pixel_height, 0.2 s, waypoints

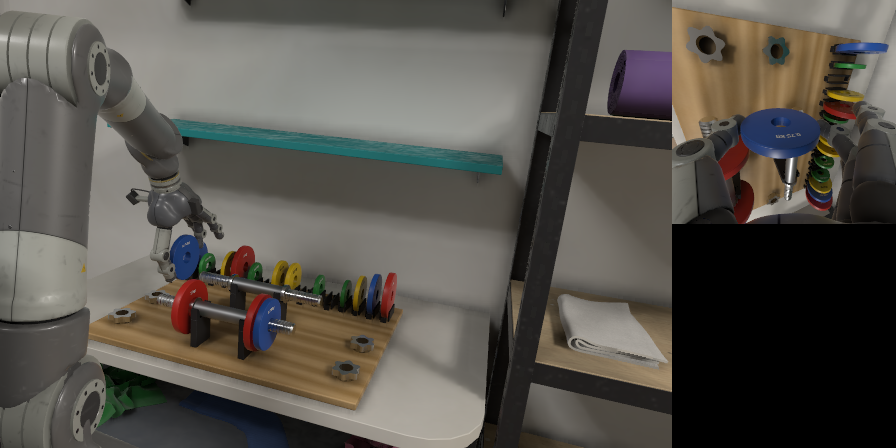R -304 362 1059, 12 93 36, 28 -38 88, 92, tips 0 -63 176, 30 98 175, 0 52 178, -30 95 176. Base. Camera 522, 2 24 97, 100 -9 0

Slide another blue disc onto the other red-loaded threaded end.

R168267138495500502485t500537495i500500500m500448485r500500500 B500500500
